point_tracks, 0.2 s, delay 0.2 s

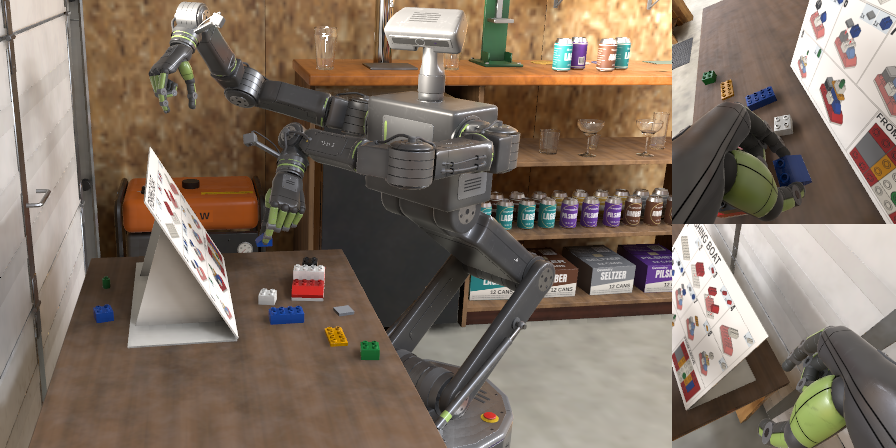R -352 -267 1806, 17 97 15, -63 23 -74, 37, tips 15 11 124, 15 83 125, 7 43 74, -10 40 66, -21 39 60. L -148 24 1691, -36 91 22, -19 -30 93, 16, tips 15 -24 124, 15 -65 125, 7 -45 63, -10 -42 56, -22 -41 51. Base. Camera 1382, 2 -95 -31
0: (167.2, 50.4, 1.788)
1: (187.7, 102.8, 1.827)
2: (167.9, 105.7, 1.785)
3: (0.015, 0.011, 0.124)
4: (0.015, 0.083, 0.125)
5: (0.007, 0.043, 0.074)
6: (-0.010, 0.040, 0.066)
7: (-0.021, 0.039, 0.060)
10: (284.1, 182.0, 1.664)
11: (263.5, 231.8, 1.708)
12: (265.4, 237.2, 1.674)
13: (0.015, -0.024, 0.124)
14: (0.015, -0.065, 0.125)
15: (0.007, -0.045, 0.063)
16: (-0.010, -0.042, 0.056)
17: (-0.022, -0.041, 0.051)
base: (0.000, 0.000, 0.000)

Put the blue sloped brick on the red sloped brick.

0: (166.7, 50.6, 1.790)
1: (187.4, 102.9, 1.829)
2: (167.4, 105.8, 1.787)
4: (0.015, 0.084, 0.125)
7: (-0.021, 0.039, 0.059)
10: (283.5, 181.6, 1.666)
11: (263.4, 232.6, 1.702)
12: (264.5, 235.6, 1.683)
13: (0.016, -0.038, 0.121)
14: (0.017, -0.052, 0.121)
base: (-0.001, -0.046, 0.111)
